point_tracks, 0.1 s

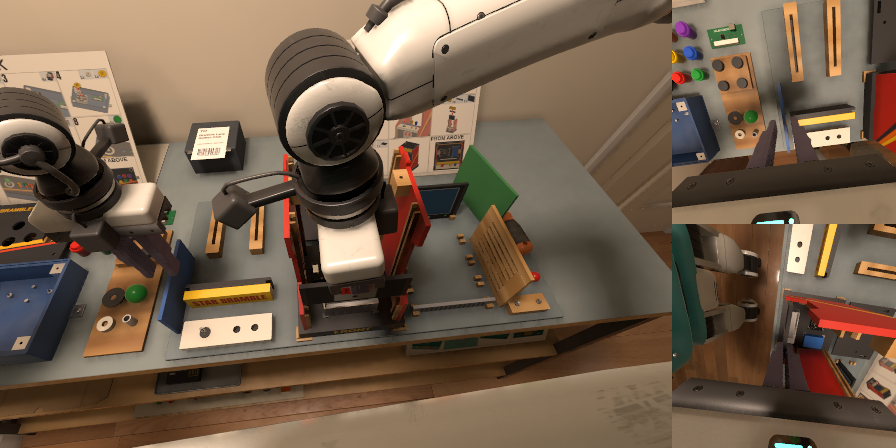R 29 73 391, 14 57 81, -10 -81 58, 5. L -280 69 482, 0 58 81, 99 -9 6, 26. Base. Head -8 54. Camera 546, 0 -59 -81
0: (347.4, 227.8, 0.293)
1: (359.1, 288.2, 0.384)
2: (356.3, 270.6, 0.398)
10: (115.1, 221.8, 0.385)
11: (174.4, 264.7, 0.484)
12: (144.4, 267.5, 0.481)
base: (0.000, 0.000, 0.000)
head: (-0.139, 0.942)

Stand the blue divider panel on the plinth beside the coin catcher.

0: (347.0, 233.0, 0.301)
1: (358.4, 289.4, 0.392)
2: (356.1, 275.3, 0.404)
10: (115.0, 221.9, 0.385)
11: (174.4, 264.7, 0.484)
12: (144.4, 267.5, 0.481)
